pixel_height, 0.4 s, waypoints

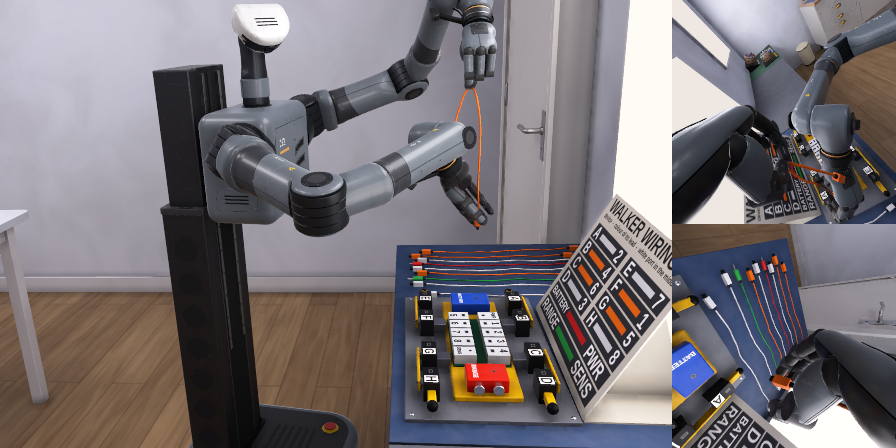R 291 412 1304, 59 76 -29, 11 28 95, 31, tips 17 23 123, 26 70 125, 6 70 125, -15 70 121. L 275 137 1323, 0 100 -1, 8 1 100, 0, tips 16 -40 108, 24 -50 109, 6 -45 64, -14 -42 56. Base. Camera 623, -1 30 95, 100 5 0

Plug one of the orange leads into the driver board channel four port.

R477217213502498499488t500505500i499493500m500492500r500493500 L471088486500498500500t502490493i499510492m500500500r500501501 B500500500
